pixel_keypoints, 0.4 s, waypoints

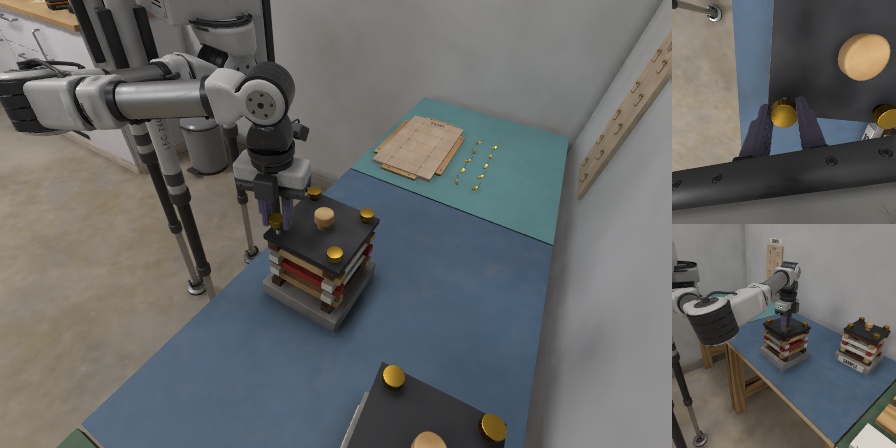R -104 -8 587, -6 73 68, 98 18 -10, 26. Base. Camera 613, 6 -72 -69

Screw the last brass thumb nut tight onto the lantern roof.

R437416516430497513452503514 B500500500
